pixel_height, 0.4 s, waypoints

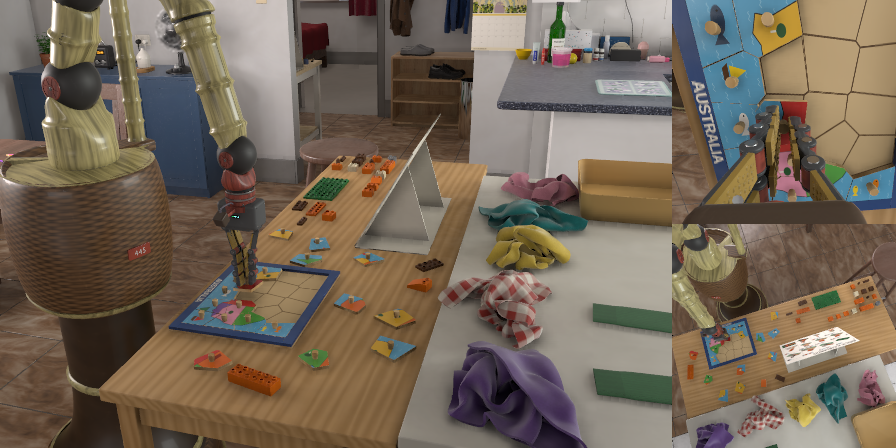R -216 665 1329, 0 100 0, 93 0 -36, 9. Base. Camera 725, -1 38 92, 100 3 0

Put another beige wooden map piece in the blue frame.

R247279048500499500491 B500500500
